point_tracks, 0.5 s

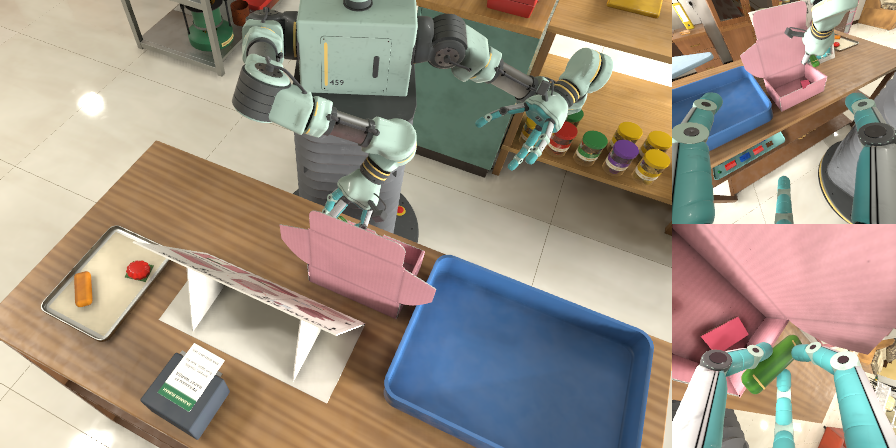R -10 8 1115, -55 72 42, -83 -50 -24, 28, tips 0 -24 146, 16 9 144, -21 12 146. L 376 -165 1112, -71 71 7, -70 -71 5, 142, tips 0 82 147, 71 -41 147, -71 -41 147. Base. Camera 1060, 0 -57 -82
0: (361.7, 185.5, 1.064)
1: (339.5, 232.1, 1.120)
2: (321.1, 221.1, 1.109)
3: (0.000, -0.024, 0.146)
4: (0.016, 0.009, 0.144)
5: (-0.021, 0.012, 0.146)
10: (547.6, 107.9, 1.104)
11: (480.6, 121.6, 1.116)
12: (534.1, 173.7, 1.109)
13: (0.000, 0.082, 0.147)
14: (0.071, -0.041, 0.147)
15: (-0.071, -0.041, 0.147)
base: (0.000, 0.000, 0.000)

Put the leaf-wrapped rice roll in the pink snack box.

0: (369.6, 194.7, 1.070)
1: (343.8, 238.3, 1.127)
2: (331.3, 230.8, 1.118)
3: (0.000, -0.021, 0.145)
5: (-0.017, 0.008, 0.144)
10: (547.4, 107.7, 1.104)
11: (480.4, 121.4, 1.116)
12: (533.9, 173.5, 1.109)
